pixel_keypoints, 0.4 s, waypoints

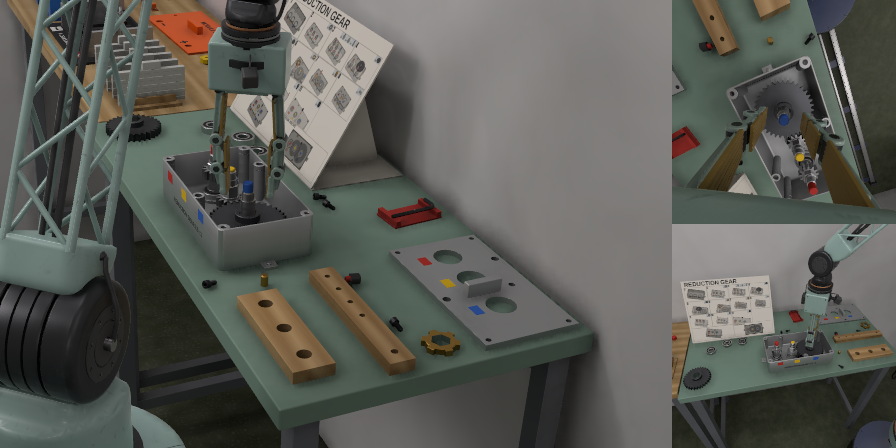R -142 -73 1758, -5 88 47, -100 -9 5, 62. Base. Camera 869, 5 -89 -46

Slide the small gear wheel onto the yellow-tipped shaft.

R398260510422368509372362509 B501500500
